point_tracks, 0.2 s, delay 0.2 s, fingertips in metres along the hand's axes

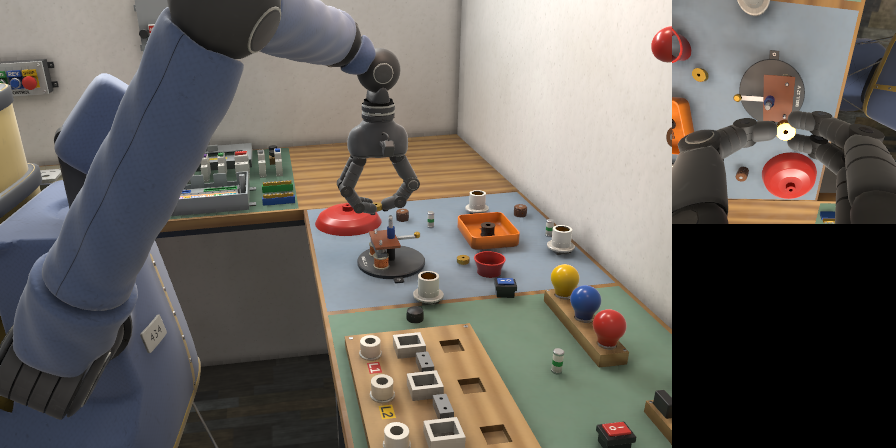R 79 -27 1213, 1 92 38, -99 6 -11, 11, tips 0 -19 158, 15 14 160, -15 15 160. Base. Camera 571, -4 -92 -40
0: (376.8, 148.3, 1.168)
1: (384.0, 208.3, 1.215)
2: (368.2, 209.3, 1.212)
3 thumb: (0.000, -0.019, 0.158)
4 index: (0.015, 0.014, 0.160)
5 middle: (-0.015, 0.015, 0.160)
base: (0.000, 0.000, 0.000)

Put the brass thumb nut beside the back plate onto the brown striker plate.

0: (377.1, 164.1, 1.181)
1: (381.7, 222.8, 1.229)
2: (371.6, 223.5, 1.227)
3 thumb: (0.000, -0.014, 0.155)
4 index: (0.015, 0.010, 0.158)
5 middle: (-0.015, 0.010, 0.157)
base: (0.000, 0.000, 0.001)
